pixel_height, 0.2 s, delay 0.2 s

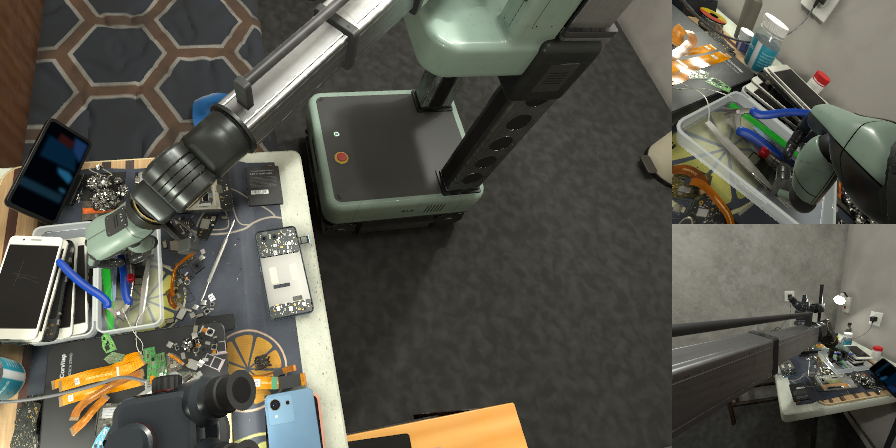R -243 717 248, -5 100 -2, -95 -5 -32, 1, tips 18 34 106, 19 57 107, 6 44 66, -10 42 58. Camera 725, 13 90 42, 99 -14 0

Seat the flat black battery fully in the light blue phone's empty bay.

R124252041500501500504t500497500i499505501m500500506r500499506
